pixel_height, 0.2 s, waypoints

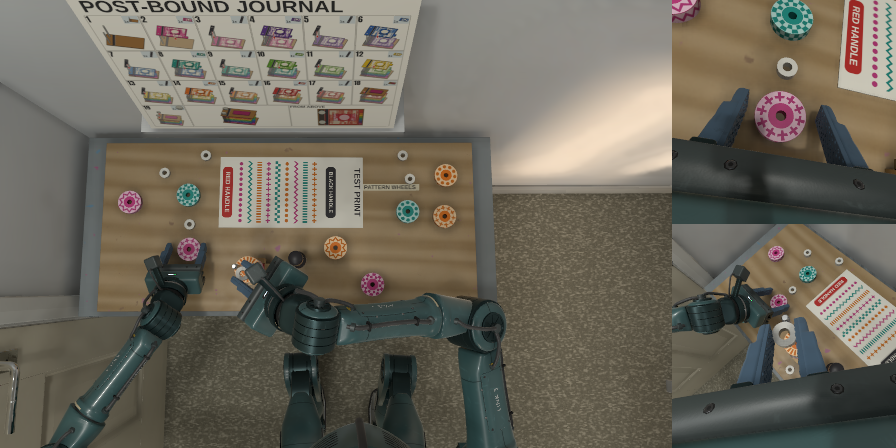R -152 855 25, -61 70 37, 53 1 85, 22. L -335 1136 90, 0 69 72, 100 -1 0, 67. Base. Camera 1185, 1 99 13, 100 -1 0

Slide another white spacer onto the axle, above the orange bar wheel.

R236268330500500500479 L186249038
